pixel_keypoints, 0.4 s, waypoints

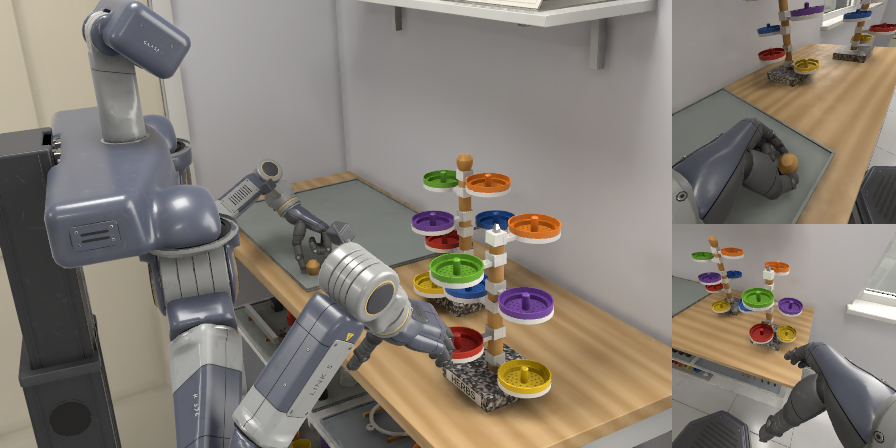R 78 175 1050, -21 67 71, 91 -14 40, 96, tips 15 -12 123, 21 106 124, 4 106 125, -13 107 122, -28 104 102. L -50 90 1774, 2 99 -10, -99 3 11, 17, tips 16 -23 125, 15 -67 125, 7 -44 74, -10 -40 66, -22 -39 60. Base. Camera 1631, -7 -93 -37

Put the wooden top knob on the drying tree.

R582612500518705500593679500t500500500 L476467495472546495481545496t500489497i501511498m500500495r500500495l501500496
